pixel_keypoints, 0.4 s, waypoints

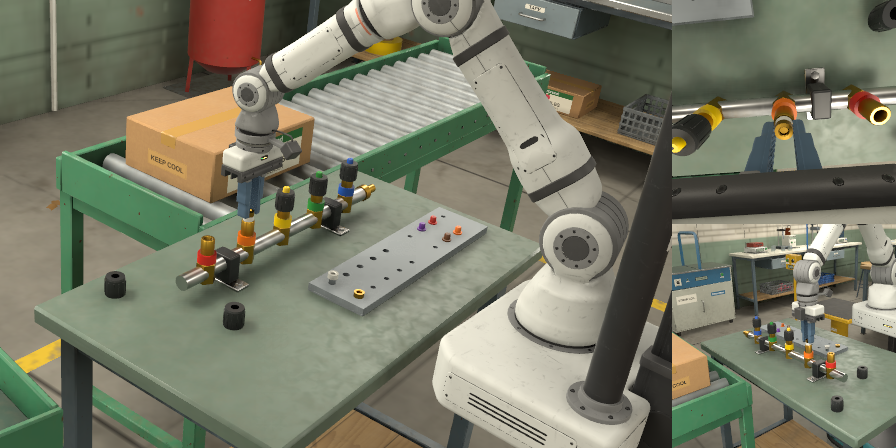R -155 -28 1657, -12 89 45, -58 31 -75, 18. Base. Camera 866, 12 -89 -45

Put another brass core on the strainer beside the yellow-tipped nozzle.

R418383500422469502404481497
